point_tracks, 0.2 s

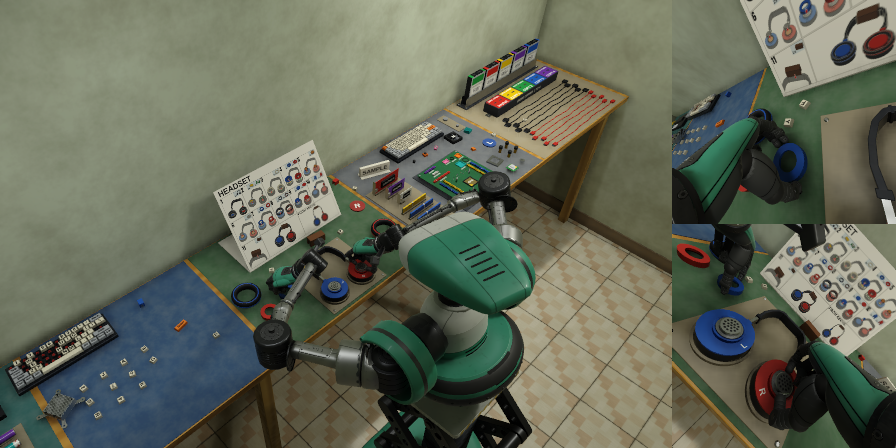R 84 145 1849, -3 71 70, -84 -39 37, 21, tips 17 21 107, 17 70 108, 7 44 68, -10 41 60, -21 40 54. L -158 215 1804, 0 71 71, 95 21 -22, 61, tips 15 -9 124, 24 -85 125, 6 -86 125, -10 -40 67, -21 -39 60. Base. Camera 1426, 0 -72 -70
0: (362.6, 241.8, 1.765)
1: (365.7, 269.2, 1.842)
2: (355.1, 264.0, 1.857)
3: (0.017, 0.021, 0.107)
4: (0.017, 0.070, 0.108)
5: (0.007, 0.044, 0.068)
6: (-0.010, 0.041, 0.060)
7: (-0.021, 0.040, 0.054)
10: (283.8, 265.2, 1.719)
11: (298.0, 292.5, 1.795)
12: (274.6, 286.5, 1.812)
13: (0.015, -0.009, 0.124)
14: (0.024, -0.085, 0.125)
15: (0.006, -0.086, 0.125)
16: (-0.010, -0.040, 0.067)
17: (-0.021, -0.039, 0.060)
base: (0.000, 0.000, 0.000)

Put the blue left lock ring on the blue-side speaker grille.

0: (362.6, 241.5, 1.766)
1: (365.2, 268.6, 1.844)
2: (355.6, 263.9, 1.857)
3: (0.017, 0.023, 0.106)
4: (0.018, 0.066, 0.106)
5: (0.006, 0.044, 0.067)
6: (-0.010, 0.041, 0.059)
7: (-0.021, 0.040, 0.055)
10: (283.9, 265.3, 1.720)
11: (296.8, 292.5, 1.796)
12: (275.8, 287.1, 1.812)
13: (0.015, -0.013, 0.124)
14: (0.024, -0.079, 0.125)
15: (0.006, -0.081, 0.125)
